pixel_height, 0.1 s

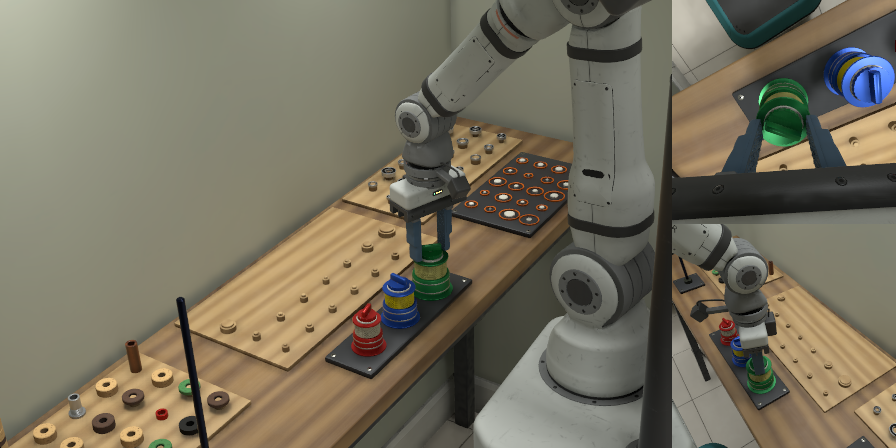R 82 905 1479, 0 100 1, -84 0 -54, 43. Camera 994, -3 50 87, 100 7 0

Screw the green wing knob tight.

R429246088500500501490
